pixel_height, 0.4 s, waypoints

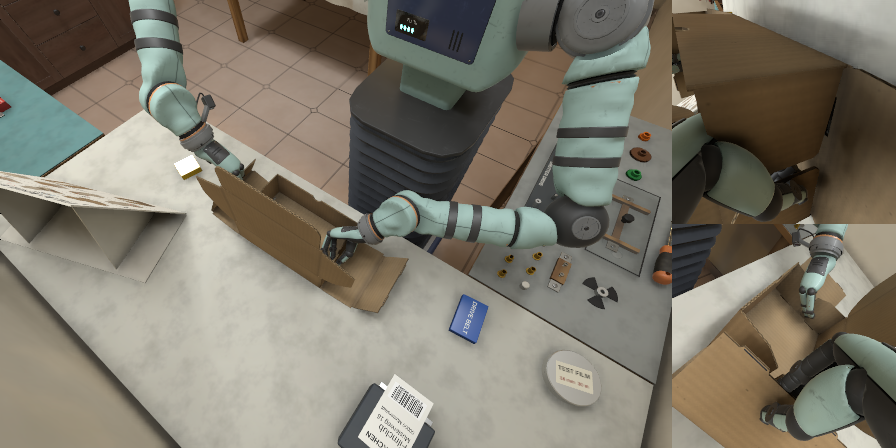R -237 561 434, -9 99 7, 81 12 -57, 0, tips 13 32 104, 17 43 105, 4 44 105. L -21 658 273, -35 73 -59, 86 0 -51, 0, tips 11 -30 104, 17 -39 105, 4 -40 104. Base. Camera 684, -2 87 49, 100 2 0

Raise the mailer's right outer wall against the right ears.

R240183125508500511500t502519492i499487494m500495497 L332264018499500500500t506465479i498523486m500509494 B500500500
